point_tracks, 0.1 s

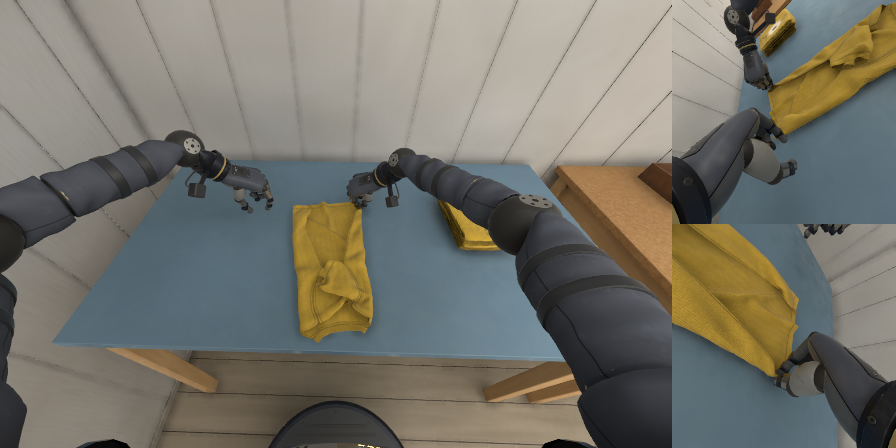R 75 -60 805, 6 46 89, -99 -11 13, 0, tips 15 37 125, 17 51 125, 6 45 63, -10 43 56, -22 42 51. L -209 -44 679, -3 60 80, -97 19 -17, 17, tips 15 -24 124, 15 -70 126, 7 -43 74, -10 -40 66, -21 -39 59. Base. Head 0 48. Camera 578, 0 -67 -74
0: (359.1, 181.4, 0.699)
1: (361.4, 204.5, 0.804)
2: (355.2, 203.9, 0.807)
3: (0.015, 0.037, 0.125)
4: (0.017, 0.051, 0.125)
5: (0.006, 0.045, 0.063)
6: (-0.010, 0.043, 0.056)
7: (-0.022, 0.042, 0.051)
10: (246.2, 172.9, 0.583)
11: (250.6, 207.9, 0.676)
12: (264.6, 205.5, 0.682)
13: (0.015, -0.024, 0.124)
14: (0.015, -0.070, 0.126)
15: (0.007, -0.043, 0.074)
16: (-0.010, -0.040, 0.066)
17: (-0.021, -0.039, 0.059)
base: (0.000, 0.000, 0.000)
head: (0.000, 0.838)

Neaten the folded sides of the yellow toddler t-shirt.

0: (358.8, 180.9, 0.698)
1: (361.4, 204.0, 0.803)
2: (355.1, 203.4, 0.805)
3: (0.017, 0.058, 0.118)
4: (0.020, 0.034, 0.118)
7: (-0.021, 0.042, 0.051)
10: (246.5, 172.7, 0.584)
11: (250.8, 207.8, 0.676)
12: (264.7, 205.4, 0.683)
14: (0.015, -0.069, 0.126)
15: (0.007, -0.043, 0.075)
head: (-0.001, 0.837)
